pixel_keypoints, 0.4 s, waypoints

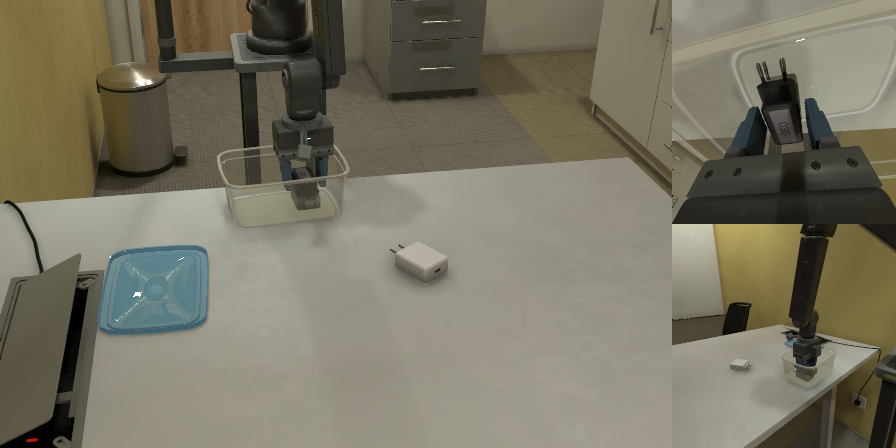R -56 -80 1498, 1 87 50, -97 13 -21, 49. Camera 721, 0 -87 -50

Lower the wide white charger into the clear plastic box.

R465308487495400491439410485
